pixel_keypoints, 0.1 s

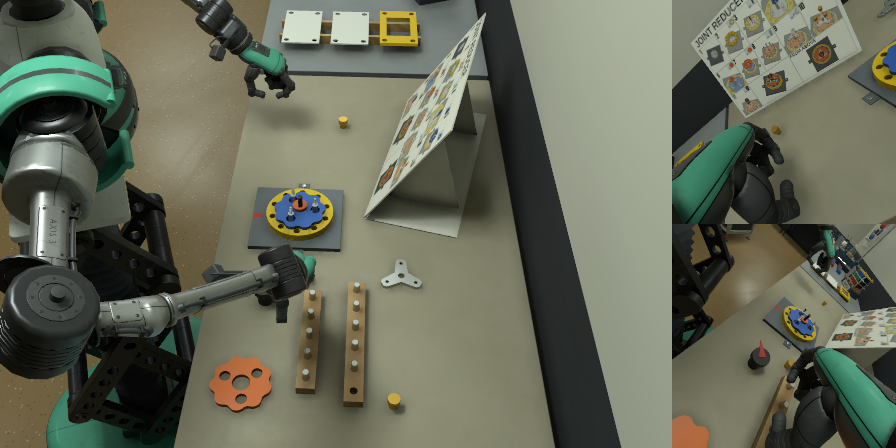R -89 129 1203, 0 70 71, 0 -71 70, 24, tips 17 20 106, 17 74 107, 6 44 74, -10 41 66, -22 39 59. L -145 -280 1599, 1 70 72, -100 -3 3, 11, tips 17 -28 106, 17 -66 108, 6 -44 74, -10 -40 66, -21 -39 59. Base. Camera 1051, 0 -70 -72

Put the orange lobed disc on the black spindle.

R432581492440664494434638491t500500500m500500499r500500500l500500500 L431242500t501500500i500500500m500500499r500500500l500500500 B500500500
